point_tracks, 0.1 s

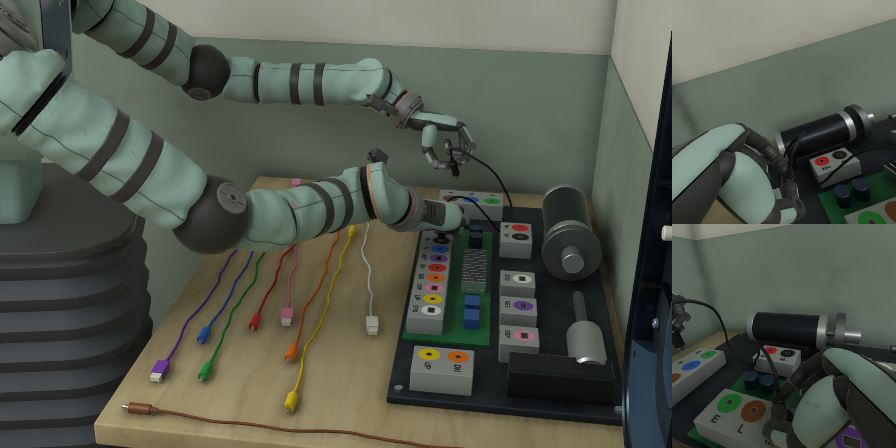R 164 9 1449, 12 33 94, 99 6 -15, 2, tips 15 28 91, 16 48 93, 5 37 53. L 195 -90 1541, 24 96 -16, -96 26 11, 3, tips 14 -27 91, 16 -47 92, 5 -38 53. Base. Camera 1484, 1 -92 -40
0: (440.9, 201.3, 1.337)
1: (435.2, 228.4, 1.451)
2: (449.7, 229.2, 1.447)
3: (0.015, 0.028, 0.091)
4: (0.016, 0.048, 0.093)
5: (0.005, 0.037, 0.053)
10: (436.2, 98.0, 1.560)
11: (448.2, 169.1, 1.542)
12: (461.8, 165.4, 1.540)
13: (0.014, -0.027, 0.091)
14: (0.016, -0.047, 0.092)
15: (0.005, -0.038, 0.053)
base: (0.000, 0.000, 0.000)

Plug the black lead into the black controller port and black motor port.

0: (440.7, 204.2, 1.339)
1: (435.7, 231.3, 1.453)
2: (448.9, 232.0, 1.450)
3: (0.019, 0.057, 0.067)
4: (0.023, 0.020, 0.066)
5: (0.005, 0.038, 0.053)
10: (436.6, 98.2, 1.561)
11: (449.3, 169.0, 1.542)
12: (461.4, 165.8, 1.540)
13: (0.017, -0.046, 0.079)
14: (0.019, -0.029, 0.079)
